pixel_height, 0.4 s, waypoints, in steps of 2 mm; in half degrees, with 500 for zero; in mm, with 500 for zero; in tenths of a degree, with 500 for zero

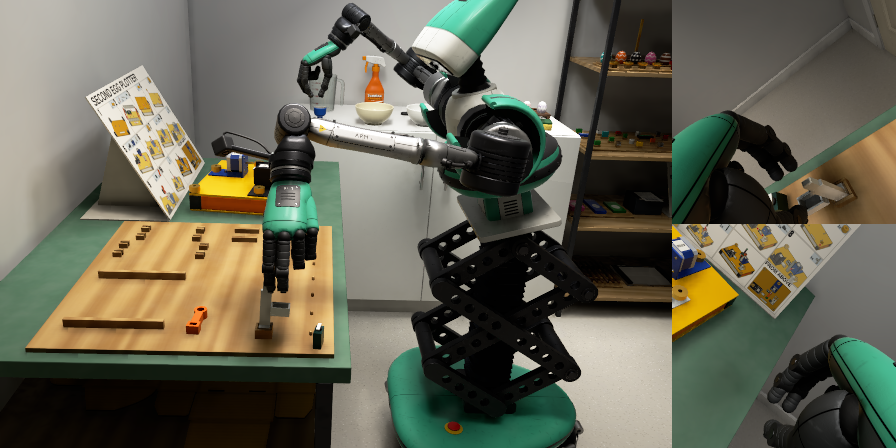R -44 326 1725, 0 100 0, -99 0 -12, 13, tips 15 33 124, 24 61 125, 6 61 125, -10 40 66, -21 39 59. L -70 423 823, 0 100 0, -3 0 100, 29, tips 15 -25 124, 24 -69 125, 6 -69 125, -10 -40 66, -21 -39 60. Base. Camera 1378, 1 38 92, 100 -3 0

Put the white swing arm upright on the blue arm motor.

R315091526500500500499t500500500i500500500m500500501r500500500l500500500 L278304453500497501500t500500500r500500500l500500500 B500500500
